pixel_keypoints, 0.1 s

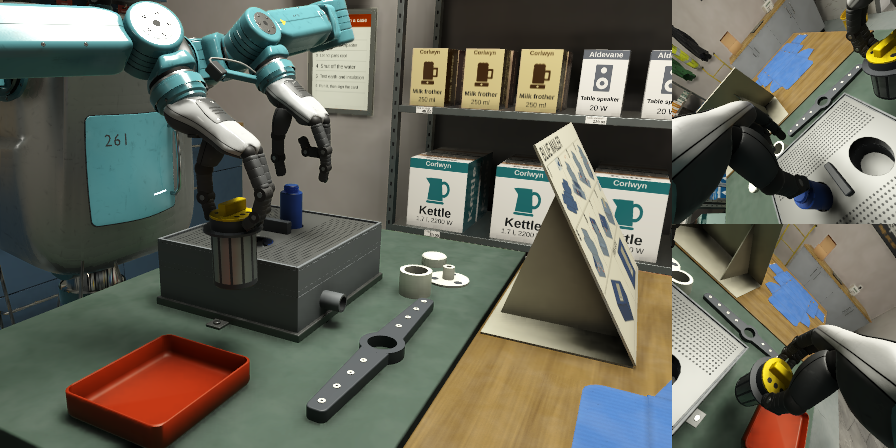R -125 -13 680, -3 96 26, 89 15 -44, 48, tips 16 15 124, 24 78 125, 6 78 126. L -52 -81 864, -2 97 26, -85 -15 50, 42, tips 15 -8 124, 15 -85 125, 6 -44 74. Base. Camera 348, 3 -96 -26

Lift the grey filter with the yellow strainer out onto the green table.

R394381515379524509413533519t501521496i499489498m500489498 L445332508427446508462454509t500500500i500500500m500500500 B500500500
